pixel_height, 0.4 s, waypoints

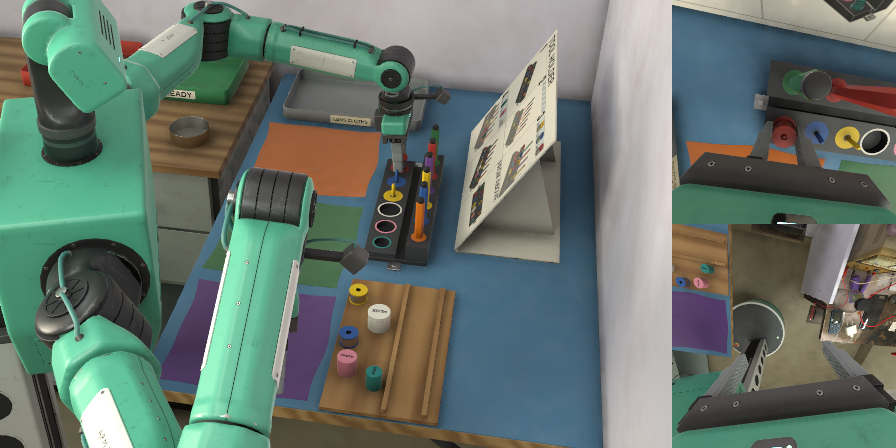R -79 824 844, -8 100 -1, 16 0 -99, 110. L 131 1119 1686, 8 100 -2, -19 0 -98, 31. Base. Camera 1158, 0 60 80, 100 0 0

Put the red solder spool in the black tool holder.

R267346335500500500500 L399161036500500500497 B500500500
